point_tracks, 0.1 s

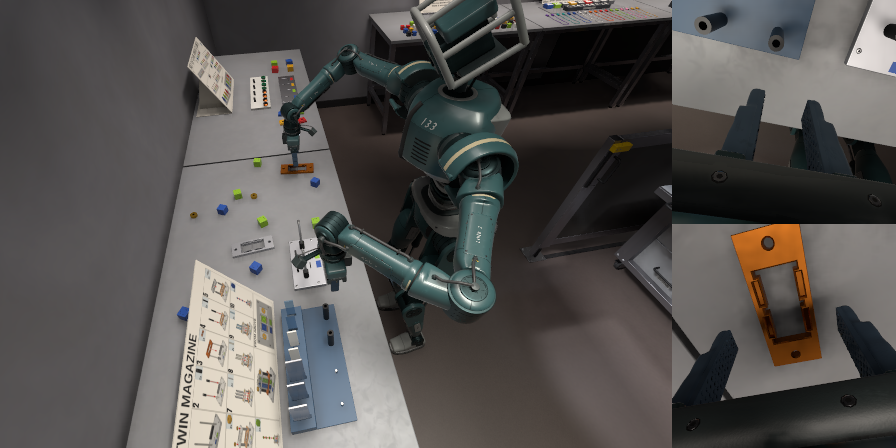R -173 -289 1411, 1 66 75, 6 75 -66, 82. L -7 150 866, 1 67 74, -19 -73 66, 32. Base. Camera 919, -1 -67 -74
0: (291.9, 131.7, 1.321)
1: (295.2, 148.9, 1.445)
2: (294.7, 163.4, 1.377)
10: (331.6, 252.2, 0.777)
11: (330.6, 271.5, 0.883)
12: (334.1, 288.0, 0.848)
base: (0.000, 0.000, 0.000)

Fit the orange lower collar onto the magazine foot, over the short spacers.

0: (291.8, 131.7, 1.321)
1: (295.2, 148.9, 1.445)
2: (294.6, 163.3, 1.377)
10: (331.6, 252.4, 0.777)
11: (330.7, 271.8, 0.883)
12: (334.3, 288.3, 0.849)
